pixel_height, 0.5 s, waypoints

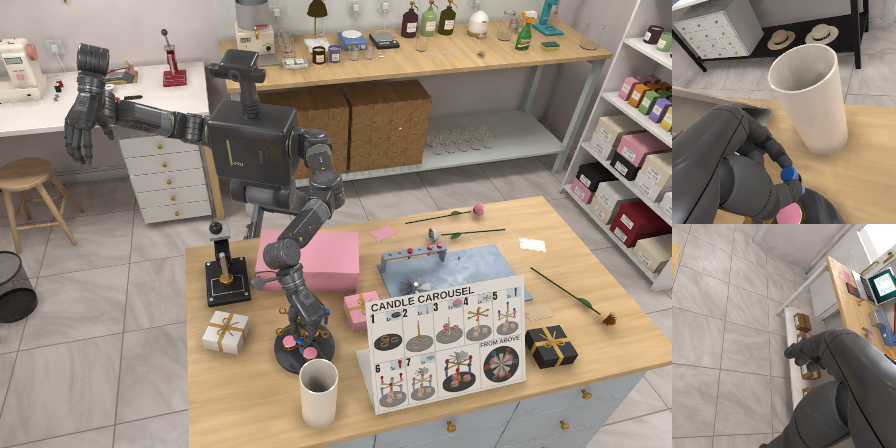R -611 732 1099, 0 100 0, -21 0 -98, 96, tips 15 -12 123, 21 106 124, 4 106 125, -13 107 122, -28 104 102. L -66 1042 724, -14 96 -22, -80 2 60, 3, tips 15 -35 125, 15 -62 125, 6 -45 64, -10 -43 57, -22 -41 52. Base. Camera 1186, 1 67 74, 100 -2 0

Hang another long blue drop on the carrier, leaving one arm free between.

R098147454 L300340136500500500497t501493498i501507498m500500500r500500500l501500500 B500500500
